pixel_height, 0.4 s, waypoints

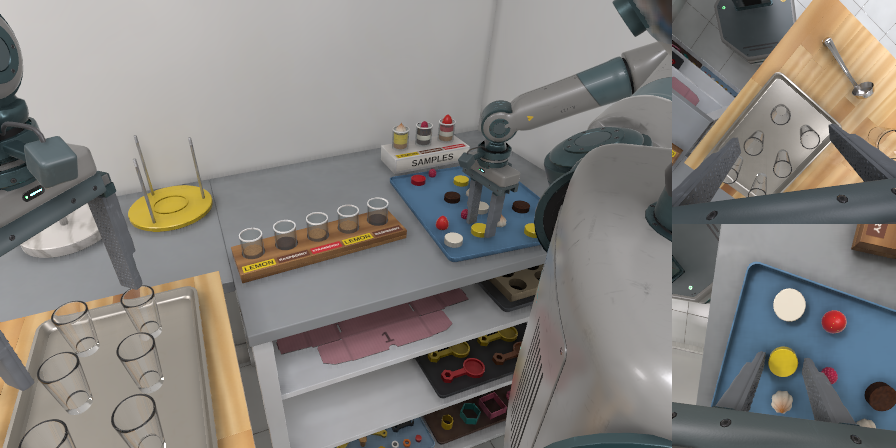R 323 611 883, 0 100 0, -41 0 91, 54. L -270 323 319, 0 100 0, -37 0 -93, 128. Base. Camera 637, -2 56 83, 100 4 0

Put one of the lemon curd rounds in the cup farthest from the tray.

R480225024500500500485 L078319315500500500500 B500500500
